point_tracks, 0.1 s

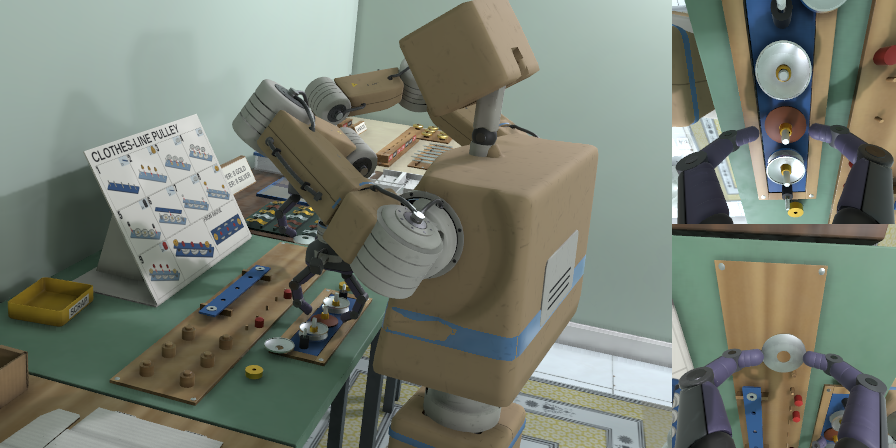R -64 35 1674, -10 94 32, 95 19 -26, 41, tips 0 -30 130, 0 28 131. L -18 165 1432, -9 94 32, -95 -18 26, 53, tips 0 35 134, 0 -35 134. Base. Camera 635, 9 -94 -32
0: (309.6, 184.6, 1.635)
1: (290.9, 236.7, 1.682)
2: (318.3, 242.4, 1.666)
3: (0.000, -0.030, 0.130)
4: (0.000, 0.028, 0.131)
10: (331.1, 253.1, 1.393)
11: (305.7, 311.1, 1.442)
12: (344.3, 319.8, 1.423)
13: (0.000, 0.035, 0.134)
14: (0.000, -0.035, 0.134)
base: (0.000, 0.000, 0.000)

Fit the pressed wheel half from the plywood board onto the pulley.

0: (324.3, 191.8, 1.594)
1: (308.2, 245.8, 1.639)
2: (329.6, 250.3, 1.626)
3: (0.000, -0.023, 0.128)
4: (0.000, 0.019, 0.128)
10: (330.9, 253.2, 1.393)
11: (305.4, 311.2, 1.442)
12: (344.3, 320.0, 1.423)
14: (0.000, -0.036, 0.134)
